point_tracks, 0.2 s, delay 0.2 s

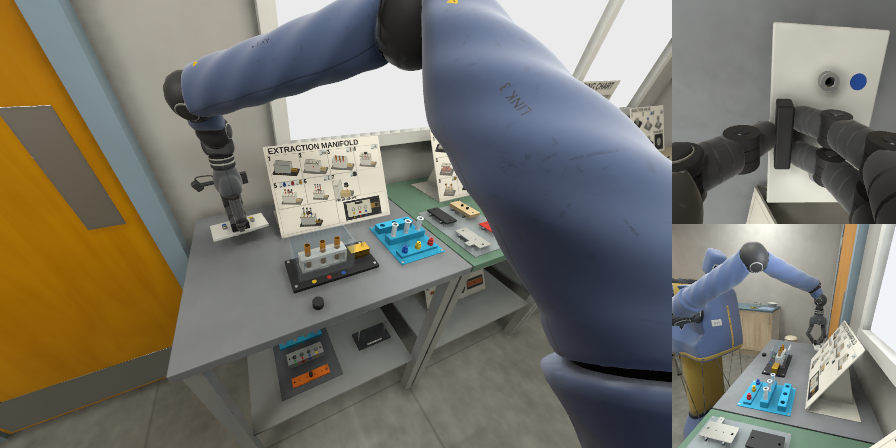R -292 -4 689, -1 82 57, -51 -49 70, 7, tips 0 -16 176, 15 13 178, -15 14 178. Base. Head -1 34. Camera 1376, 0 -82 -57
0: (228.6, 185.5, 0.621)
1: (239.8, 223.9, 0.679)
2: (237.9, 219.7, 0.698)
3: (0.000, -0.016, 0.176)
4: (0.015, 0.013, 0.178)
5: (-0.015, 0.014, 0.178)
base: (0.000, 0.000, 0.000)
head: (-0.023, 0.599)

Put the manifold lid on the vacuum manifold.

0: (233.1, 174.7, 0.596)
1: (244.8, 214.5, 0.659)
2: (240.6, 212.3, 0.669)
3: (0.000, 0.010, 0.162)
4: (0.015, -0.008, 0.168)
5: (-0.015, -0.006, 0.169)
head: (-0.022, 0.599)
